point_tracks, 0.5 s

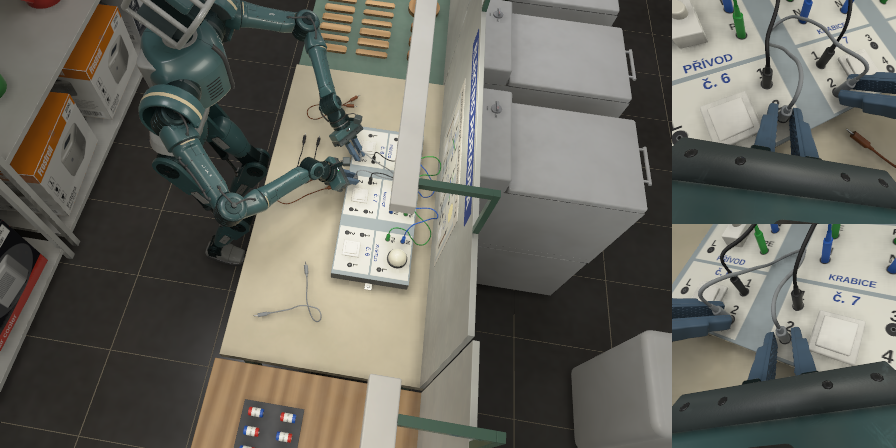R 61 -157 1795, 66 9 75, 36 83 -42, 19. L 81 -243 1843, 48 78 41, -70 62 -35, 16. Base. Camera 1572, 3 -47 -88
0: (329.4, 171.9, 1.706)
1: (350.5, 173.0, 1.803)
2: (354.7, 181.9, 1.787)
10: (341.8, 125.7, 1.794)
11: (354.4, 157.4, 1.837)
12: (361.3, 151.6, 1.849)
base: (0.000, 0.000, 0.000)

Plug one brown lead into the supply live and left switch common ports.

0: (329.0, 170.9, 1.699)
1: (349.9, 171.6, 1.797)
2: (354.6, 181.5, 1.780)
10: (341.3, 124.5, 1.792)
11: (353.2, 156.9, 1.833)
12: (361.5, 150.1, 1.848)
